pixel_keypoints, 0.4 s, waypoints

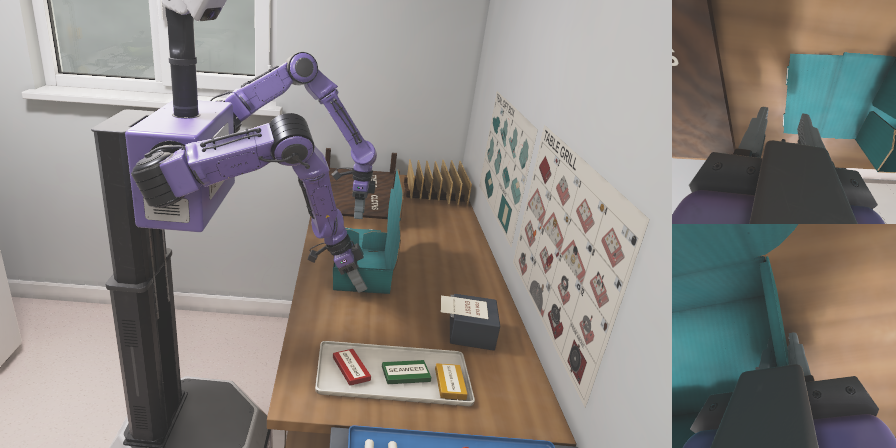R 70 170 1531, 45 83 33, -3 39 -92, 15. L 80 -40 1873, -5 90 42, -14 41 -90, 44. Base. Camera 835, 6 -90 -43

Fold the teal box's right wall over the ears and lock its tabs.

R504544505524592501524599506 L526436513523488516522479511 B500500500
